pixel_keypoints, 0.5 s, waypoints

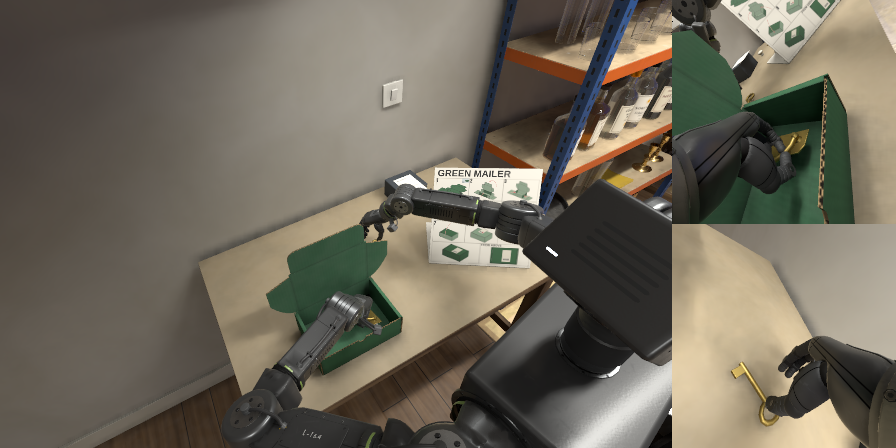R 115 42 1156, 8 72 69, -90 -25 37, 34, tips 12 16 104, 17 63 105, 3 63 105, -11 63 102, -23 65 92. L 77 263 971, 7 74 67, -37 64 -67, 0, tips 16 -36 89, 15 -49 91, 5 -38 53, -9 -36 47, -19 -35 43. Base. Camera 1672, -8 -73 -68

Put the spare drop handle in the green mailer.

R534476500543522499526514502t500501500m500500500r500499500l500500500 L526614522526656521528647520t499489494i504514489m500500500r500500500l500500500 B500500500
